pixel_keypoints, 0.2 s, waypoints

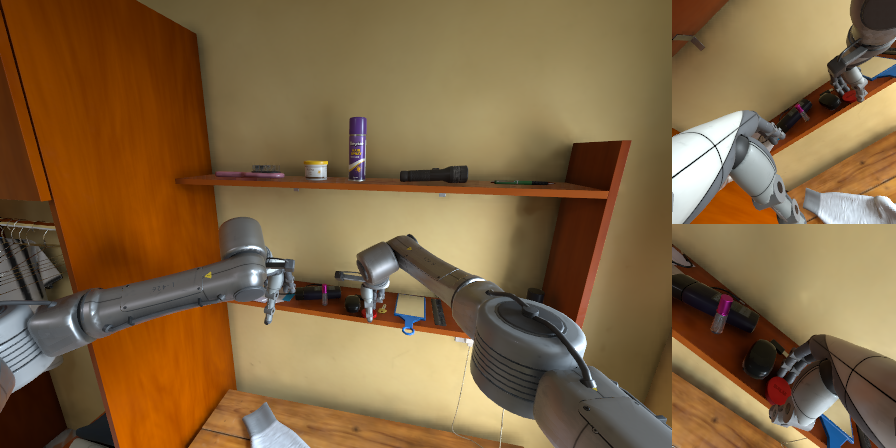R 97 250 788, 1 95 31, 18 -30 94, 41, tips 14 22 134, 26 79 135, 7 78 135, -11 44 68. L -134 190 662, 1 94 34, -16 34 -93, 104, tips 9 11 133, 26 -112 135, 7 -112 135, -11 -43 72. Camera 457, 0 -97 -26

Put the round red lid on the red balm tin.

R534562494533626499534610489t500502500i500499500m500499500r500500500 L440549500t500500500i500500500m500500500r500500499
